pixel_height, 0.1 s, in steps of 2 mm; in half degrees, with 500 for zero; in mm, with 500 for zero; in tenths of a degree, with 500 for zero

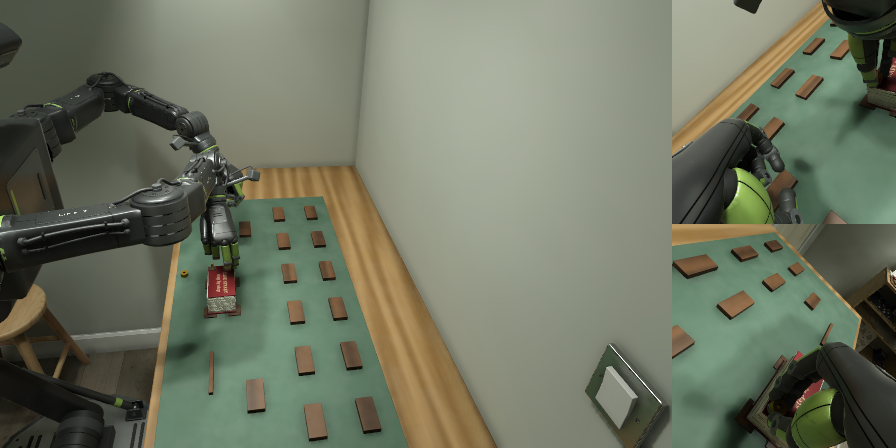R -209 689 905, 1 100 1, 36 0 -93, 8, tips 15 35 124, 24 58 125, 6 58 125, -10 43 56, -22 42 51. L -256 662 1104, -6 98 -20, -96 0 28, 9, tips 18 -30 107, 18 -64 108, 7 -43 74, -10 -40 66, -21 -39 59. Base. Camera 1587, 3 53 84, 100 -6 0

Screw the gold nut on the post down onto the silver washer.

R228261448500519501492t503512496i499493498m499493498r500500500l500500500 L223206462500500500501t500500501i500500500m500500500r500500500l500500500 B500500500
